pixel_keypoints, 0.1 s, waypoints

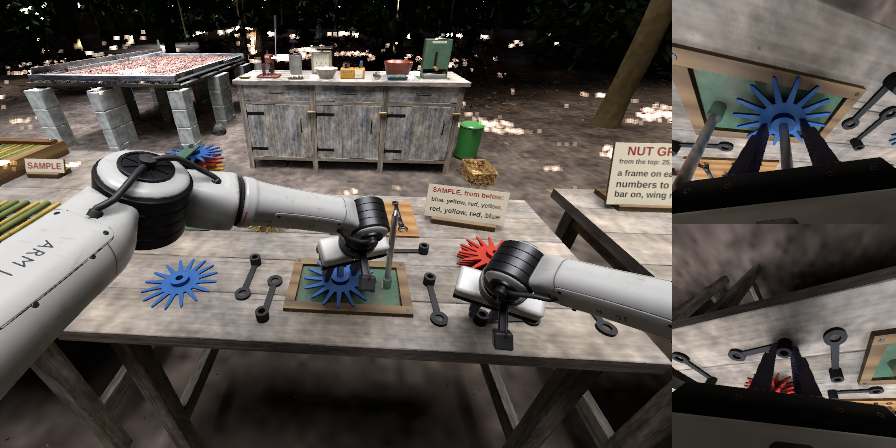R 301 184 638, 23 48 85, -89 -25 38, 25. L 9 112 716, -16 46 87, -95 17 -26, 56. Base. Camera 529, 0 -83 -55

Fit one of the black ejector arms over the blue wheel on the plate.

R656608498654637502635627496 L514533487485569486520558491
